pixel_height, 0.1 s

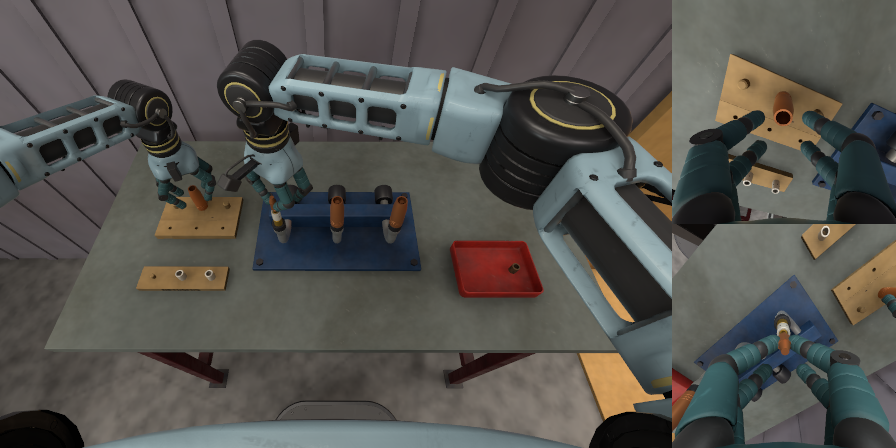R -95 440 346, -2 100 4, -79 -4 62, 5, tips 19 -10 129, 19 11 130, -19 22 133, -19 -21 133. L -308 545 435, 0 100 0, 92 0 38, 37, tips 19 26 131, 19 -27 131, -19 -27 132, -19 27 131. Base. Head 0 57. Camera 632, 0 84 55, 100 0 0

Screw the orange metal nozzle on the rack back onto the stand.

R281197187500509500495t500524486i500459466m500501499r500500500 L196198064500500500481t500491500i500509500m500510500r500491500 B500500500
